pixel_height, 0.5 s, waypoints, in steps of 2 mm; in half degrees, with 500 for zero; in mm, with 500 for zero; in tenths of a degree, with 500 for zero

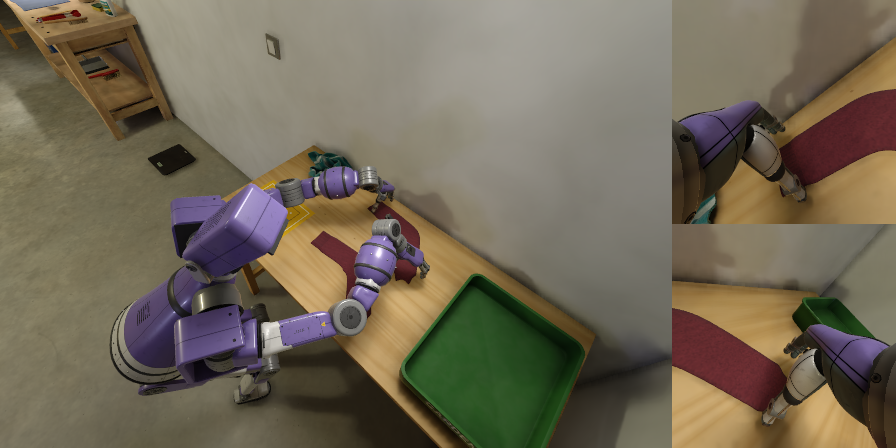R 284 932 541, 0 100 0, 97 0 -26, 95, tips 15 -8 124, 21 102 125, 4 103 125, -13 103 122. L 225 933 839, -1 100 0, -75 0 -66, 94, tips 15 8 124, 21 -97 127, 4 -103 125, -12 -103 122. Base. Camera 1778, 3 79 61, 100 -3 0

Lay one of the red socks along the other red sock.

R404270406500500500501t500500500i500500500m500500500r500501500 L380208406500500500501t500500500i500496498m500500500r500500500 B500500500
